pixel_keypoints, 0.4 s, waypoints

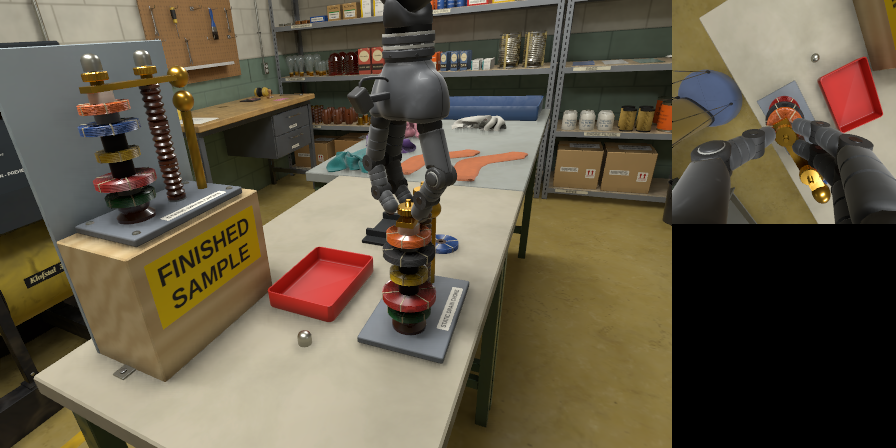R 97 -31 551, 8 91 42, -53 -32 79, 21, tips 0 -22 177, 15 19 178, -15 22 178. Base. Camera 1306, -8 -91 -41

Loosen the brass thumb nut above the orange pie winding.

R570328501573474490568454511t500496500i500505500m500503500 B500500500
